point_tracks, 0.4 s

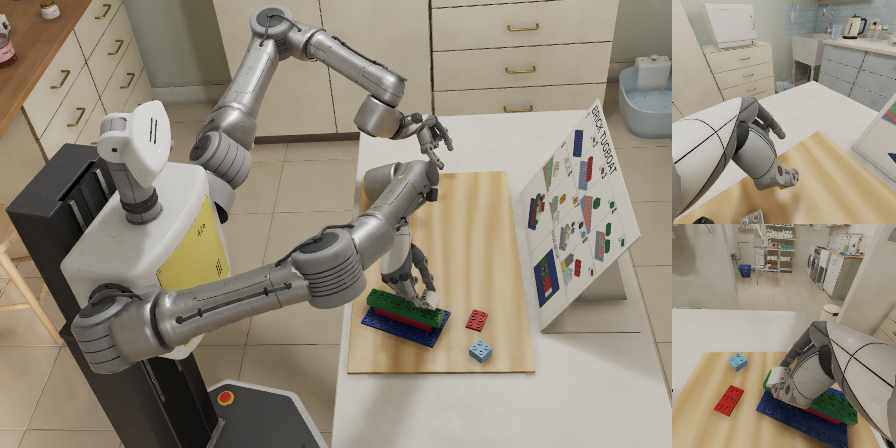R 179 141 1479, 55 73 41, -41 66 -63, 14, tips 15 29 134, 17 70 135, 7 48 68, -11 46 60. L 258 -164 1783, 59 71 38, -37 66 -65, 33, tips 13 -17 133, 16 -85 136, 7 -47 80, -11 -44 71. Camera 1216, -11 -73 -68
0: (394.2, 251.2, 1.430)
1: (428.7, 288.5, 1.490)
2: (422.9, 301.0, 1.468)
3: (0.015, 0.029, 0.134)
4: (0.017, 0.070, 0.135)
5: (0.007, 0.048, 0.068)
6: (-0.011, 0.046, 0.060)
10: (415.9, 115.0, 1.737)
11: (440.7, 160.5, 1.766)
12: (447.0, 147.0, 1.800)
13: (0.013, -0.017, 0.133)
14: (0.016, -0.085, 0.136)
15: (0.007, -0.047, 0.080)
16: (-0.011, -0.044, 0.071)

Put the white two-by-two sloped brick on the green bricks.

0: (391.3, 256.3, 1.435)
1: (424.0, 297.2, 1.488)
2: (419.9, 304.6, 1.476)
3: (0.020, 0.064, 0.120)
4: (0.023, 0.036, 0.120)
6: (-0.011, 0.046, 0.061)
10: (415.9, 114.9, 1.737)
11: (440.8, 160.4, 1.766)
12: (447.0, 146.9, 1.800)
